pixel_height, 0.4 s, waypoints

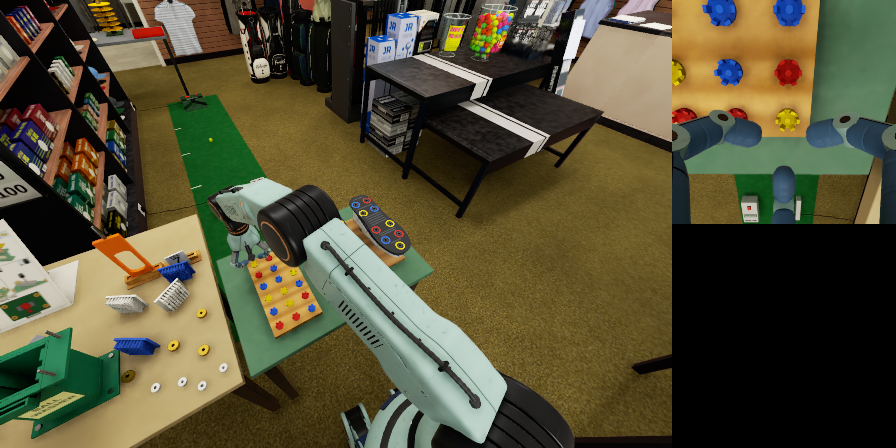R -280 709 467, 1 100 -1, -100 1 0, 38, tips 0 -27 133, 23 14 132, -23 13 132. Base. Camera 773, 0 76 66, 100 0 0

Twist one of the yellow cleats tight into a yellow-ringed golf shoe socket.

R254264014500500500501t500500500i500500500m500500500
